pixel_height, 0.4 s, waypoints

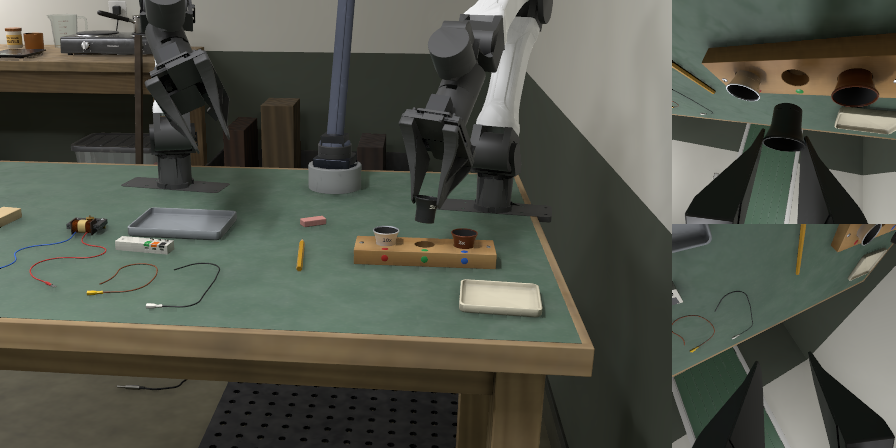R -183 253 1176, 38 60 -71, 91 -39 15, 46. L 131 325 1119, -39 70 -60, 87 5 -50, 36. Camera 417, 0 31 95, 100 0 0

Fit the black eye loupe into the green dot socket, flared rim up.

R200137163500498514500 L428204081498501497490
